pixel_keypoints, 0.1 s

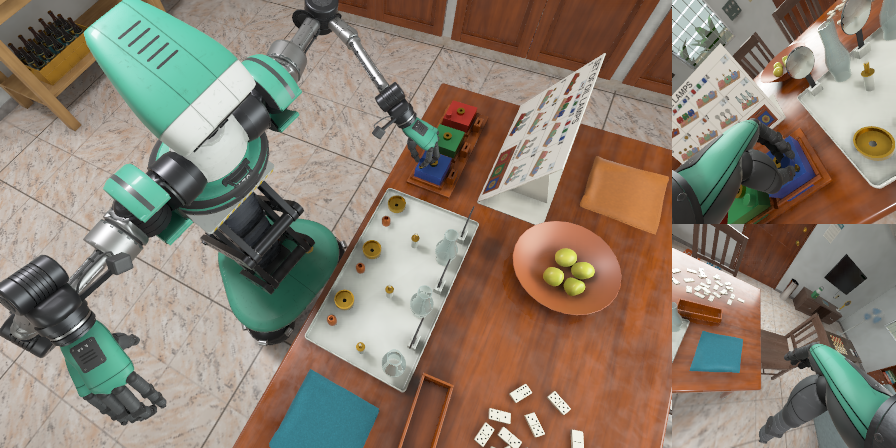R -309 238 657, 10 47 88, 53 72 -44, 96, tips 15 -12 123, 21 106 124, 4 106 125, -13 107 122, -28 104 102. L 253 -188 1202, 16 49 86, -84 -40 38, 9, tips 15 -34 124, 25 -56 126, 6 -60 125, -10 -43 56, -22 -41 51. Base. Camera 1092, -10 -47 -88

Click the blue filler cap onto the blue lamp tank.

R264698500t500500500i500500500r500500500 L584366506580404504587407507t504479492i496513495m500510496r500500500l500500500 B500500500
